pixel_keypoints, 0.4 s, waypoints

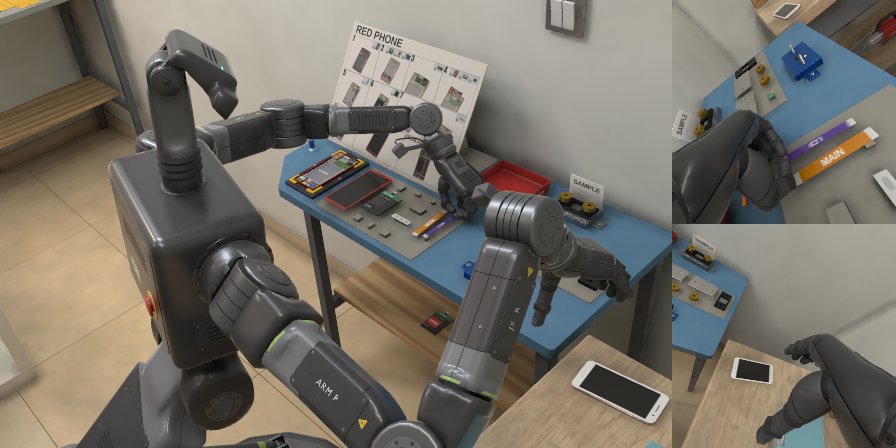R 327 107 1033, 12 79 60, 88 -36 30, 96, tips 15 -12 123, 21 106 124, 4 106 125, -13 107 122, -28 104 102. L 261 -14 1609, 7 82 57, -66 -39 64, 0, tips 18 -35 106, 19 -55 107, 7 -44 71, -10 -40 64, -21 -39 57. Base. Camera 993, -12 -79 -60

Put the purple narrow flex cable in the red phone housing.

R741513500701639500766590500 L618402486616470489623475489t500497499i501503498m500500495r500499496l500498497 B500500500
